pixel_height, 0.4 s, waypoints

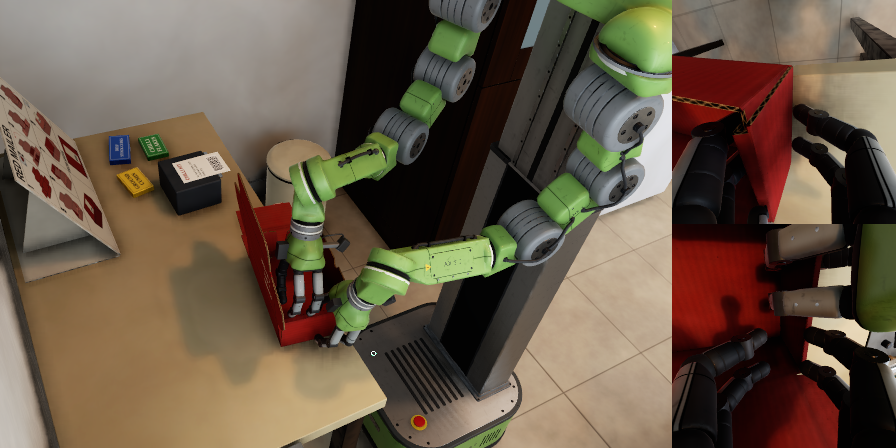R 29 973 764, -4 94 -34, 38 -30 -88, 33, tips 18 -23 146, 18 26 147, -18 23 146, -18 -22 146. L 91 1034 754, -34 92 18, 29 28 -92, 15, tips 18 16 146, 18 -16 146, -18 -16 146, -18 16 146. Base. Camera 1062, 8 70 71, 99 -11 0

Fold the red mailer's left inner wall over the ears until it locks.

R296303079503499501485i500486497m500500500r500500500 L324327027500500500492t500494499i500503499m500502499r500493499 B500500500
